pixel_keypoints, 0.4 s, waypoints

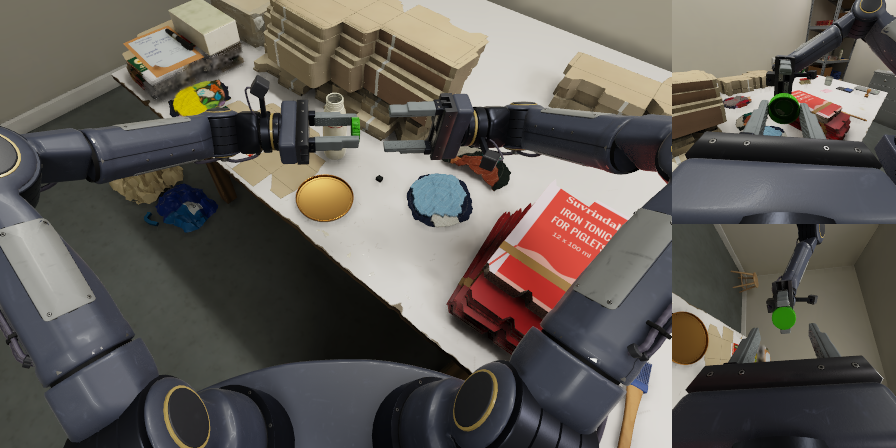R 100 -164 632, -100 3 -2, 0 -55 -84, 70. L 26 -162 630, 100 -2 2, 3 84 -54, 44. Camera 1461, 0 -54 -84

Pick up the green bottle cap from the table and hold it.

R622356498551387498557328498 L445362501515378503513343497
